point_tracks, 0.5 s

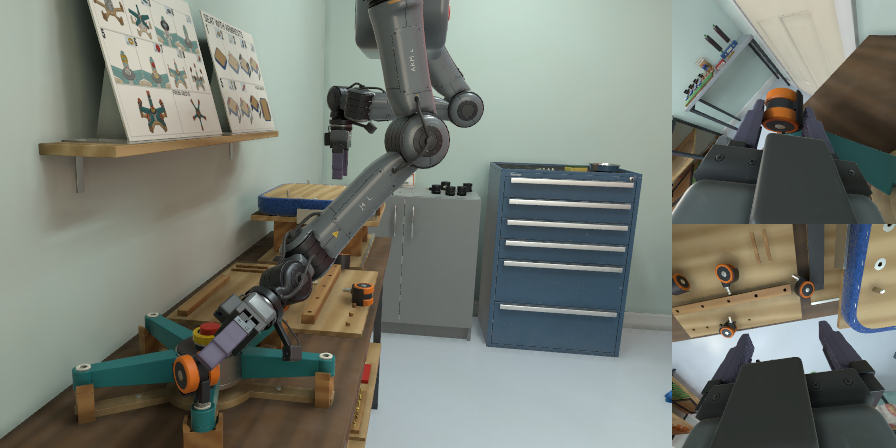R 12 -145 1592, -3 98 19, 14 -19 97, 94. L -188 199 775, -50 47 -73, -49 54 69, 54. Base. Camera 474, 3 -98 -19
0: (340.2, 130.0, 1.569)
1: (336.2, 174.3, 1.537)
2: (341.7, 170.5, 1.647)
10: (253.0, 314.4, 0.862)
11: (192.5, 374.4, 0.801)
12: (209.6, 355.4, 0.750)
base: (0.000, 0.000, 0.000)

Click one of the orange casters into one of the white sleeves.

0: (340.2, 129.9, 1.569)
1: (336.3, 174.3, 1.537)
2: (341.7, 170.5, 1.647)
10: (253.1, 314.9, 0.863)
11: (189.9, 378.4, 0.811)
12: (213.2, 352.4, 0.741)
